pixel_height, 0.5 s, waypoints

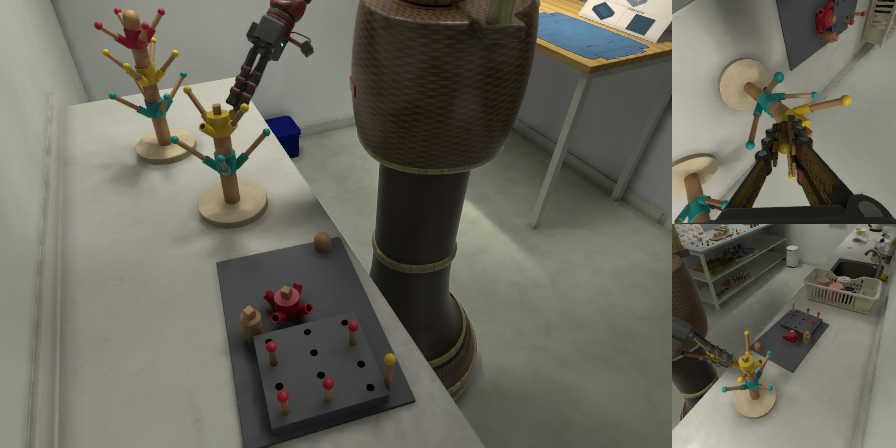R -210 448 936, -45 67 -59, 4 -64 -77, 10. Base. Camera 697, 0 65 76, 100 1 0

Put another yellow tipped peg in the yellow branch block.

R239101247470544461490 B500500500
